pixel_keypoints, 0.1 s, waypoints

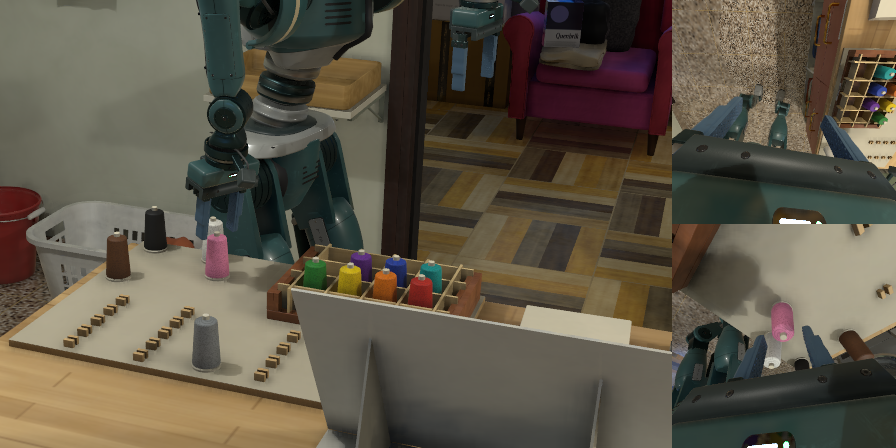R -194 5 1831, -15 87 47, -75 22 -63, 50. L 235 -252 1918, -3 93 36, -51 29 -81, 110. Base. Camera 772, 3 -93 -36

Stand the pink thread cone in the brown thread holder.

R389430506398519506364534506 L641175500 B500500500
